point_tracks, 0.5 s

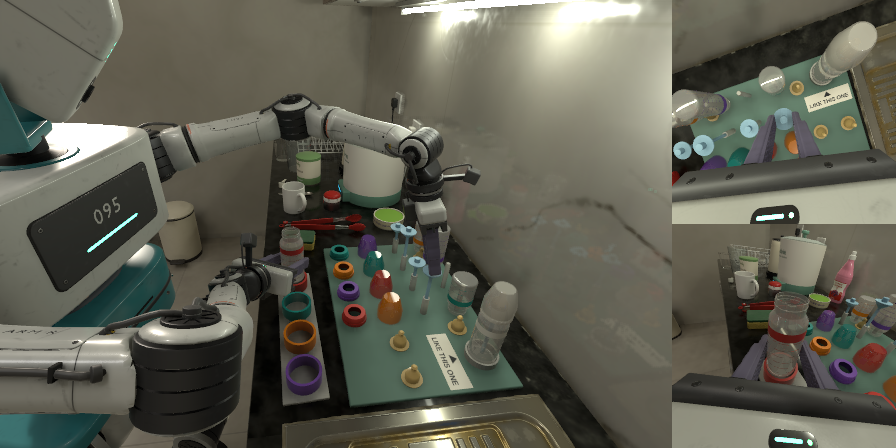R -107 89 830, 31 -12 94, 94 20 -28, 54. L 208 85 722, 22 85 48, -5 50 -86, 30. Base. Camera 589, 3 -86 -51
0: (267.7, 271.8, 0.717)
1: (278.4, 255.8, 0.840)
2: (305.4, 262.6, 0.820)
10: (426.9, 214.4, 0.664)
11: (434.2, 269.8, 0.700)
12: (429.6, 255.8, 0.743)
base: (0.000, 0.000, 0.000)

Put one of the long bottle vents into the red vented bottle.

0: (268.8, 280.0, 0.730)
1: (280.9, 263.7, 0.852)
2: (303.9, 269.8, 0.834)
10: (426.4, 215.6, 0.665)
11: (433.7, 270.8, 0.702)
12: (429.2, 256.8, 0.745)
